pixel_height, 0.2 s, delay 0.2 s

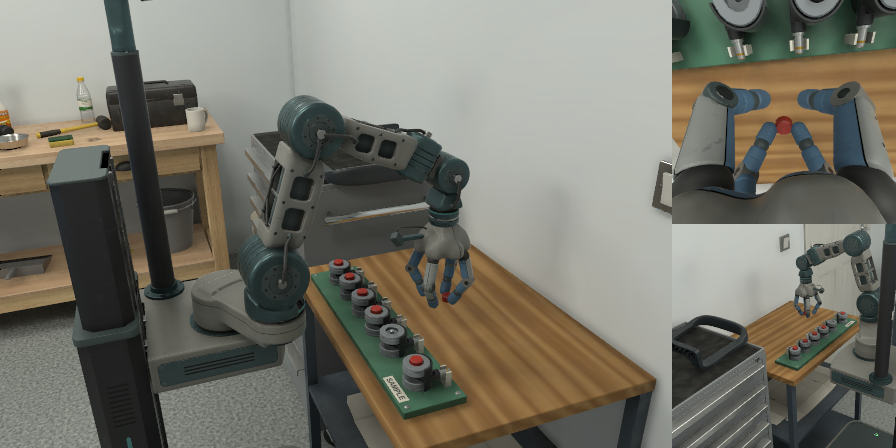R 195 609 1066, 0 100 -1, 52 1 86, 42, tips 0 -35 157, 35 0 157, 0 26 159, -26 0 159. Base. Camera 714, -1 39 92, 100 3 0

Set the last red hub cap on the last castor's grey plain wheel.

R401306106500500502486t500500500i500500500m500485494r514500494 B500500500
